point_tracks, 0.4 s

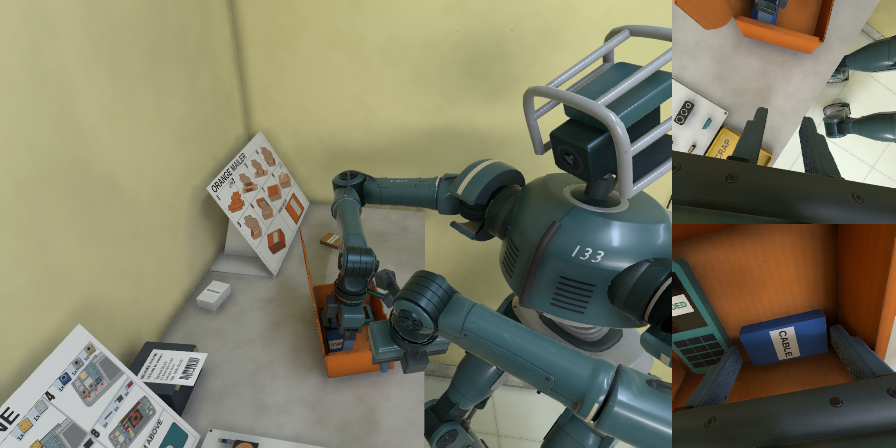R 8 252 932, -16 85 50, 17 52 -84, 94. L 100 225 694, -5 62 79, 98 -11 14, 35. Base. Camera 742, -2 -85 -53
0: (348.1, 296.2, 0.872)
1: (334.3, 319.9, 0.979)
2: (343.3, 358.9, 0.884)
10: (410.0, 330.3, 0.600)
11: (412.5, 358.7, 0.698)
12: (380.1, 363.8, 0.690)
base: (0.000, 0.000, 0.000)

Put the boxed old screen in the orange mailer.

0: (354.1, 258.9, 0.859)
1: (340.7, 286.5, 0.968)
2: (347.8, 322.8, 0.872)
10: (410.0, 330.4, 0.600)
11: (412.5, 358.7, 0.698)
12: (380.1, 363.9, 0.690)
